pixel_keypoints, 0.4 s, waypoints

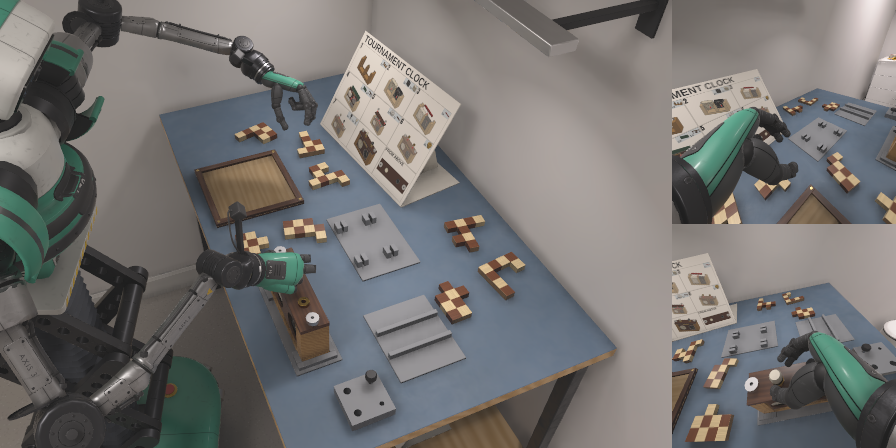R -98 77 1257, -3 4 100, 100 8 2, 38, tips 15 20 124, 24 73 126, 6 73 125, -10 40 66, -22 40 59. L -98 -248 1525, 19 97 11, -97 17 20, 41, tips 14 -19 125, 24 -75 126, 6 -74 125, -10 -40 66, -21 -39 59. Base. Camera 1096, 0 -71 -70

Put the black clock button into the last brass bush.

R460573458448568463481572461t500500500i500500500m500500500r500499499l500500499 L449274500446351500473342500t500500500i500500500m500500500r500500500l500500500 B500500500
